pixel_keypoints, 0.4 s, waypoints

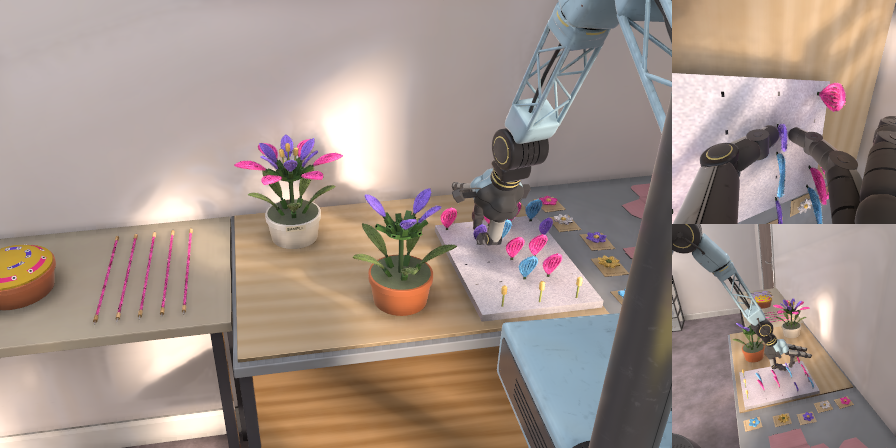R 328 14 1513, -10 59 80, -13 -81 57, 12, tips 0 -19 176, 30 122 159, 0 16 178, -30 124 157. Camera 864, -3 -86 -51

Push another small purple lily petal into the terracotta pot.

R658459500644513502642502498t500506500i500503497m500493500r500499501
